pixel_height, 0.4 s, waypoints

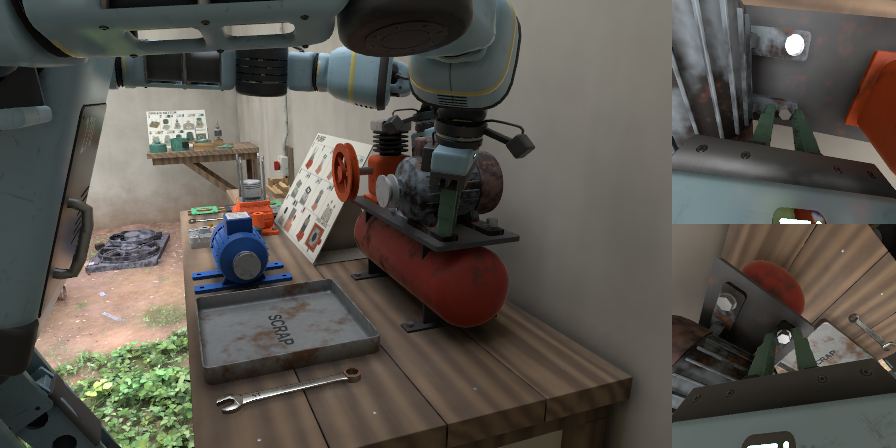R 160 188 691, -5 98 17, -39 14 -91, 25. L 182 187 880, 5 98 -17, -19 17 97, 25. Base. Camera 378, -1 26 97, 100 2 0

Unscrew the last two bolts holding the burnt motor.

R446222190499502500475 L435195191500502500475 B500500500
